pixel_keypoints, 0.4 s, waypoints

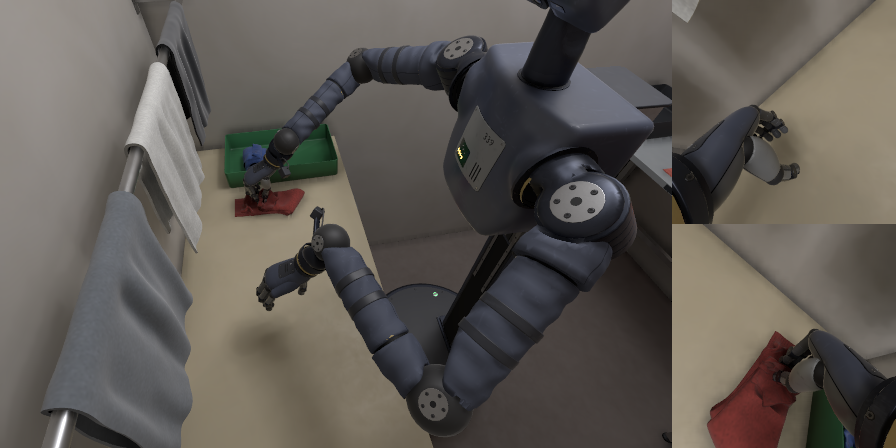R -240 -81 1118, 0 65 76, -98 15 -13, 0, tips 17 38 125, 20 53 126, 4 52 125, -13 48 122, -28 50 110. L -116 158 812, 0 64 77, 99 -8 7, 52, tips 15 -13 124, 21 -80 125, 4 -80 125, -13 -81 122, -27 -83 109. Base. Camera 1636, 0 -65 -76

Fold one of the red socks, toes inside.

R418418500431459501417463499t498489499i501514499m500514500r500517500l500516500 L443557500465598499434602500t500500500i500500500m500499500r500500500l500500500 B500500500
